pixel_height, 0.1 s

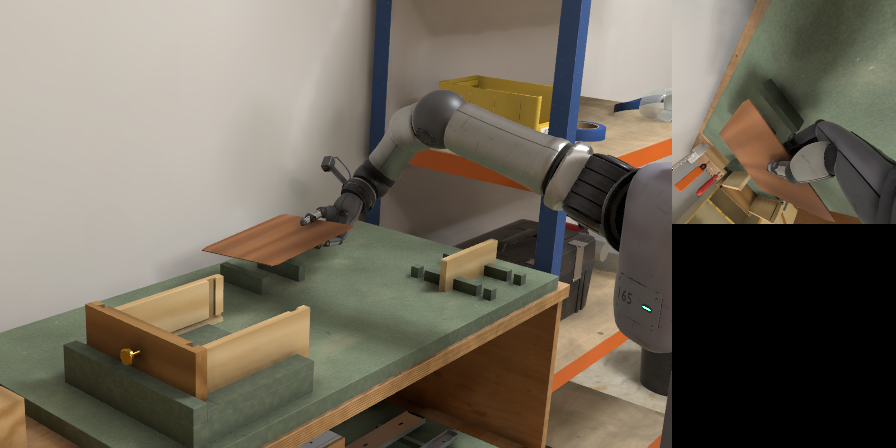R -32 492 1570, -64 -14 -76, -10 99 -10, 1, tips 13 32 105, 18 46 106, 3 45 105, -10 43 103. Base. Camera 612, 1 30 96, 100 -4 0

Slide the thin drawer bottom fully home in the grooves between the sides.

R322238117501499502499t499507498i500496499m500500500r500499499 B500500500
